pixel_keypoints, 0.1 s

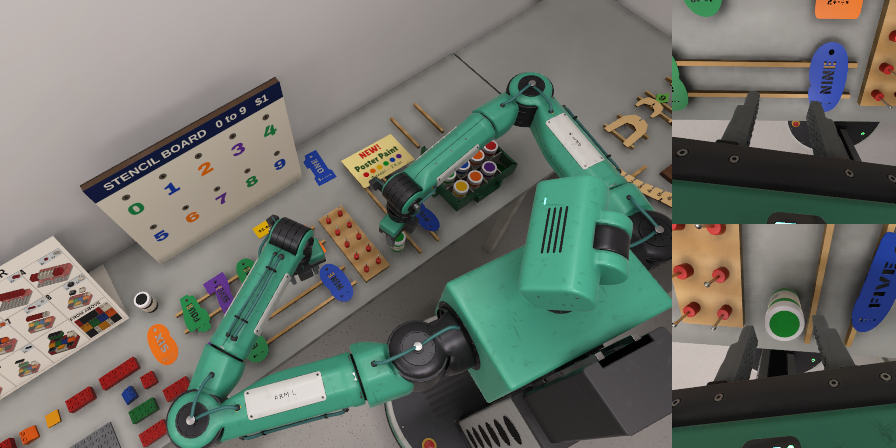R 163 25 1248, 7 45 89, 64 -71 31, 55. L -77 121 1151, 6 44 90, 90 -41 14, 48. Base. Camera 1221, -7 -44 -89

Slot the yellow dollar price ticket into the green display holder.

R563486516 L454532511474555508447566512 B500500500
